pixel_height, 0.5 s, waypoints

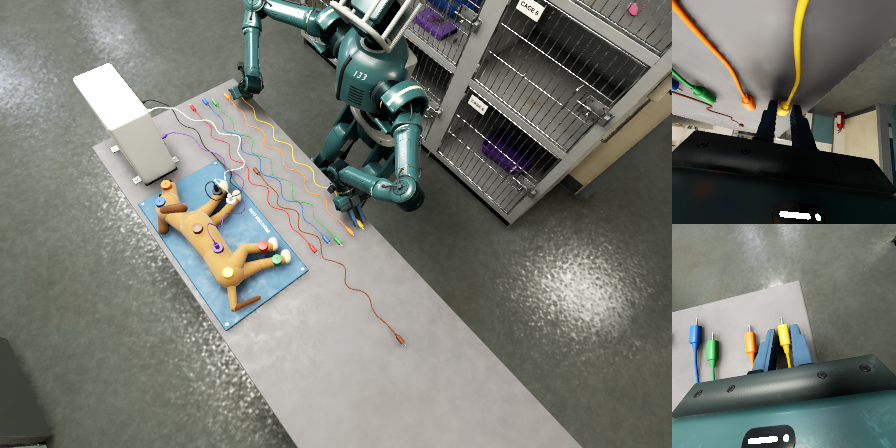R -339 1250 1271, -45 70 55, 77 0 64, 19. L 170 1250 657, 41 71 -58, 82 0 57, 20. Base. Camera 1266, 6 89 46, 100 -7 0

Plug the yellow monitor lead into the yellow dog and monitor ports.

R236091013500500499481 L358221015500500500480 B500500500
